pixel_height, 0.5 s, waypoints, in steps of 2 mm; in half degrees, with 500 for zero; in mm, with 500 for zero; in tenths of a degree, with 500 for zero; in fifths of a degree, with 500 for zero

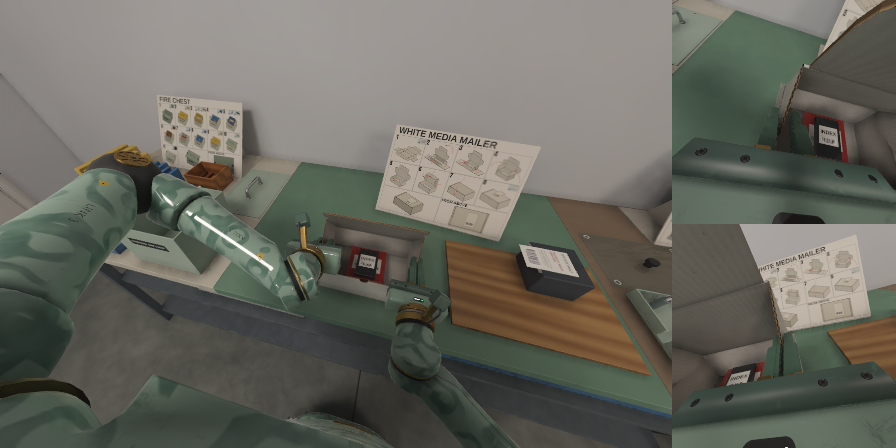R 187 439 299, 27 3 96, 96 3 -27, 2. L -27 435 358, 19 54 82, 98 -1 -22, 16. Base. Head 14 46. Camera 1424, 0 72 70, 100 0 0

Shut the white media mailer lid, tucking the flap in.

R415263493501500501498 L315242509494507509509 B500500500 E499500
